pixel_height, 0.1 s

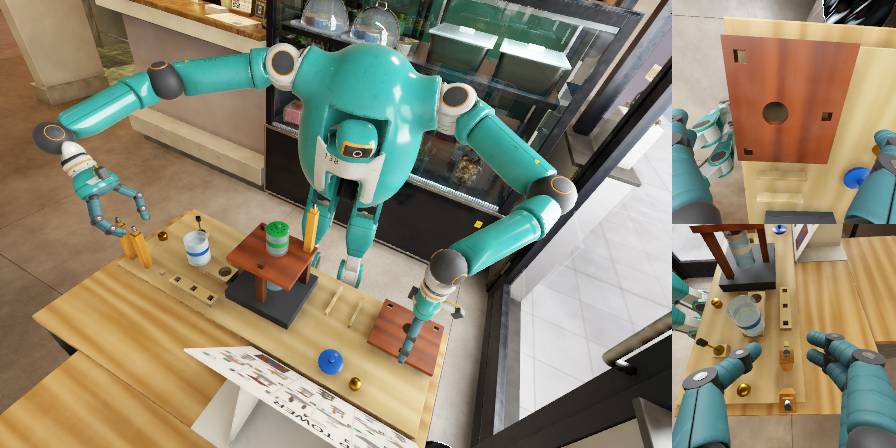R -414 579 564, 64 71 -30, -42 0 -91, 50, tips 0 -34 145, 12 33 146, -12 33 147. L 298 680 406, 0 100 0, -43 0 -90, 126, tips 0 100 127, 12 -100 131, -12 -98 131. Base. Camera 751, 10 67 74, 99 -15 0

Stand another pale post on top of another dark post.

R131227154500500501501t500499500i500500500m500500500 L410325071t500500500i500500500m500498498 B500500500
